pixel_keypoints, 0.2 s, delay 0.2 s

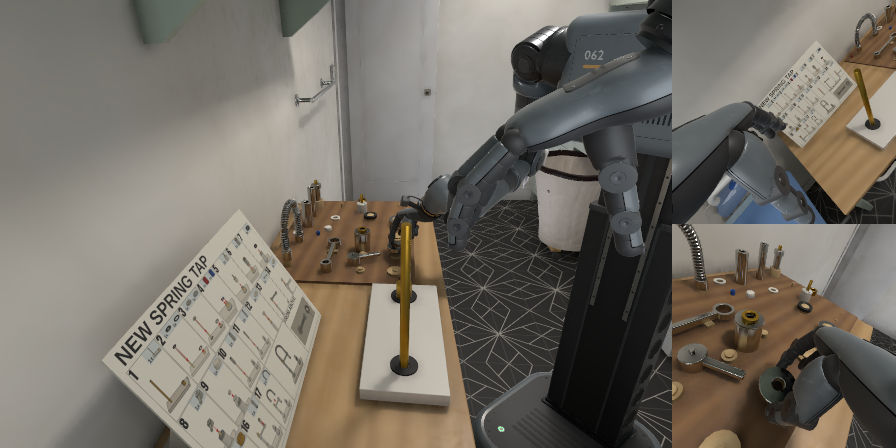R 170 56 1095, -26 90 35, -17 -40 90, 27, tips 15 16 123, 26 74 125, 6 45 63, -13 42 57. L 163 4 320, 5 91 42, 92 12 -38, 96, tips 17 13 122, 29 -106 123, 6 -107 125, -18 -107 121. Base. Camera 570, -6 -90 -42

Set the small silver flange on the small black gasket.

R574451431564522431557515418t504521496i498480495m500500500r500500500 L732267500 B500500500
